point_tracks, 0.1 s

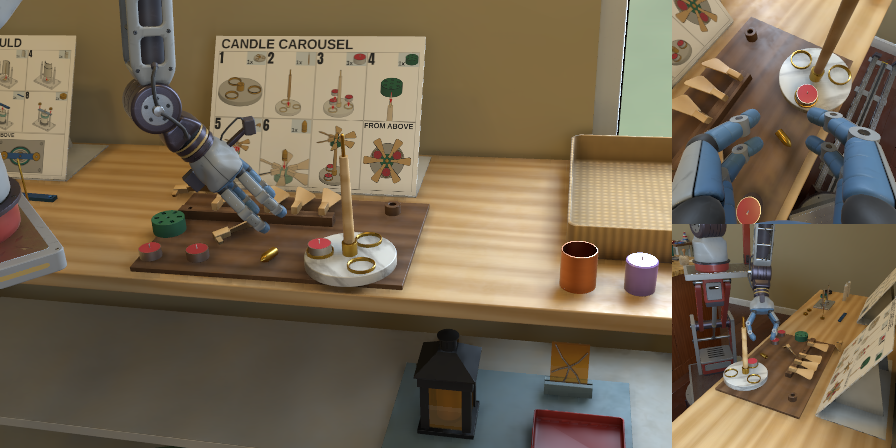R -114 -25 1446, 62 60 51, 30 41 -86, 52, tips 18 -34 147, 18 34 147, -18 34 147, -18 -34 146. Base. Camera 731, -7 -89 -45
0: (212.4, 160.0, 1.386)
1: (258.7, 198.8, 1.477)
2: (269.1, 216.7, 1.416)
3: (0.018, -0.034, 0.147)
4: (0.018, 0.034, 0.147)
5: (-0.018, 0.034, 0.147)
6: (-0.018, -0.034, 0.146)
base: (0.000, 0.000, 0.000)

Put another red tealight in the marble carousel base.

0: (199.6, 164.8, 1.377)
1: (236.2, 200.2, 1.482)
2: (258.3, 214.9, 1.428)
